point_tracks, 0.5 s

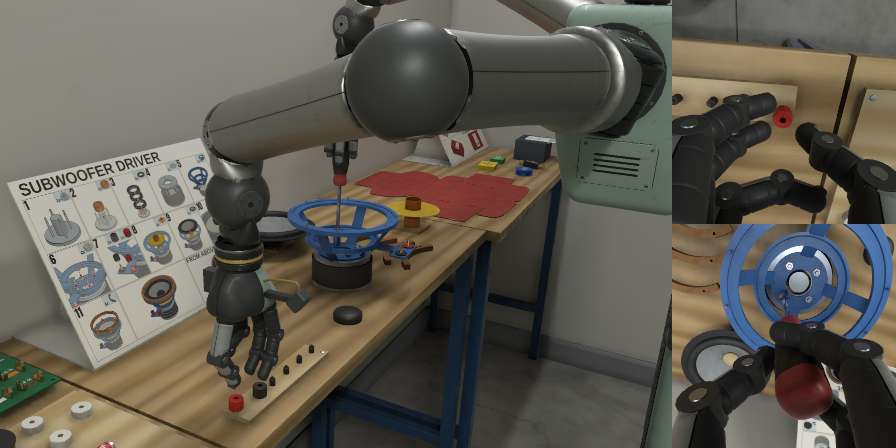R 11 -139 1261, -9 95 28, -12 27 -95, 26, tips 0 -13 146, 23 0 141, 0 30 150, -23 2 142. L -123 189 855, -2 95 31, -48 26 -84, 18, tips 0 18 145, 23 -15 147, 0 -17 146, -23 20 108. Base. Camera 1380, 3 -95 -32
0: (346.6, 87.6, 1.227)
1: (342.1, 148.7, 1.283)
2: (339.4, 152.7, 1.239)
3: (0.000, -0.013, 0.146)
4: (0.023, 0.000, 0.141)
5: (0.000, 0.030, 0.150)
6: (-0.023, 0.002, 0.142)
10: (238.9, 283.3, 0.818)
11: (232.3, 374.5, 0.840)
12: (249.6, 361.5, 0.871)
13: (0.000, 0.018, 0.145)
14: (0.023, -0.015, 0.147)
15: (0.000, -0.017, 0.146)
16: (-0.023, 0.020, 0.108)
base: (0.000, 0.000, 0.000)

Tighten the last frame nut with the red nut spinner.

0: (348.0, 87.8, 1.225)
1: (343.9, 149.5, 1.276)
2: (338.8, 152.1, 1.245)
3: (0.000, -0.010, 0.142)
4: (0.023, 0.004, 0.143)
5: (0.000, 0.023, 0.149)
6: (-0.023, 0.000, 0.141)
10: (238.9, 283.4, 0.817)
11: (232.3, 374.5, 0.839)
12: (249.5, 361.6, 0.871)
14: (0.023, -0.014, 0.147)
15: (0.000, -0.018, 0.146)
